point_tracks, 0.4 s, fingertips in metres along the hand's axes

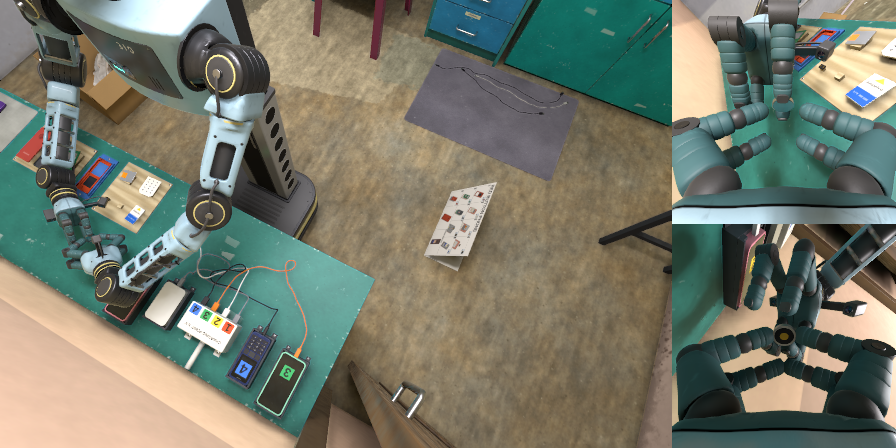R -648 51 893, 54 80 -27, 42 -54 -73, 16, tips 19 -16 108, 19 16 109, -19 6 107, -19 -6 107. L -649 46 923, -67 -49 56, 73 -28 62, 26, tips 19 21 109, 19 -21 109, -19 -21 109, -19 20 109. Base. Camera 1774, -1 -32 -95
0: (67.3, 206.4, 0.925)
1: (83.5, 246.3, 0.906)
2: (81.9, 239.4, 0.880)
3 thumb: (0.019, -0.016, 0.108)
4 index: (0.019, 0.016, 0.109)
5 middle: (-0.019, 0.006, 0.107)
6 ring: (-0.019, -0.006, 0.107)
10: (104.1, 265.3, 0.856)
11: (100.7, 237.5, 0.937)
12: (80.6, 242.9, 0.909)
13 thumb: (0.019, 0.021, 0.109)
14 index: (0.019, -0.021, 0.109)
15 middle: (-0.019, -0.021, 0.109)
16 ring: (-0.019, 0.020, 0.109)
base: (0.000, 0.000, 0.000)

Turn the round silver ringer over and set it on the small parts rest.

0: (67.0, 204.0, 0.923)
1: (84.5, 243.1, 0.905)
2: (83.7, 239.4, 0.889)
3 thumb: (0.019, -0.013, 0.107)
4 index: (0.019, 0.013, 0.106)
5 middle: (-0.019, 0.004, 0.105)
6 ring: (-0.019, -0.004, 0.106)
10: (107.2, 271.1, 0.838)
11: (103.1, 242.2, 0.919)
12: (82.7, 248.4, 0.891)
15 middle: (-0.019, -0.021, 0.108)
16 ring: (-0.019, 0.021, 0.108)
